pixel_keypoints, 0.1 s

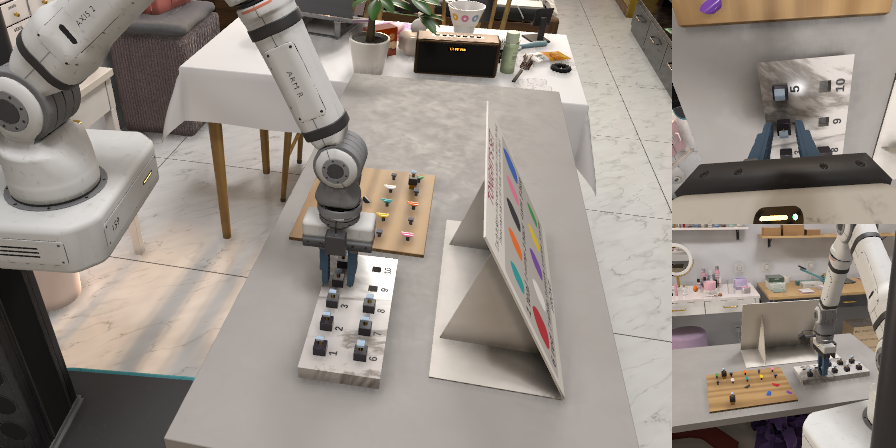R 4 88 1023, -1 82 57, 99 11 -13, 31. Base. Camera 699, 1 -82 -57

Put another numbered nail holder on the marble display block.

R503479495 B500500500
